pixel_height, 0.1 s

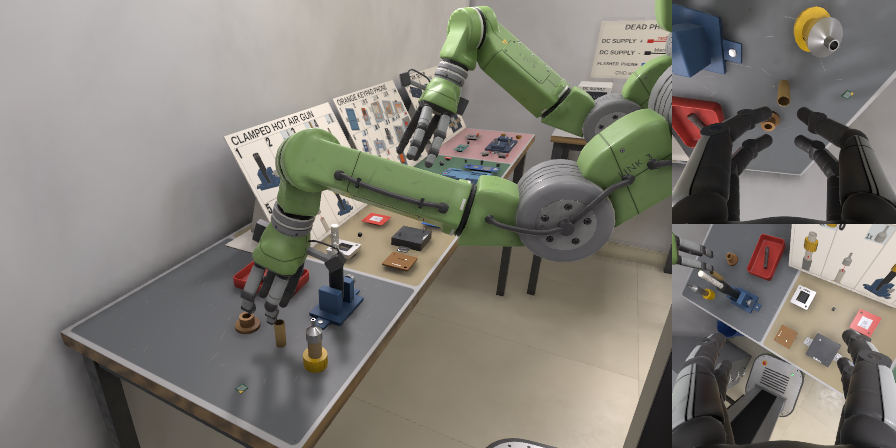R 150 261 883, -42 89 -19, 0 21 98, 126, tips 18 -74 147, 18 74 147, -18 74 147, -18 -74 147. L -118 413 598, -31 94 10, -31 0 -95, 27, tips 19 22 147, 18 -21 146, -18 -21 146, -18 21 146. Base. Camera 492, -1 42 91, 100 3 0

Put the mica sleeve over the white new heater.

R413153231 L267304074500500500501i500500500m500500500r500500500 B500500500
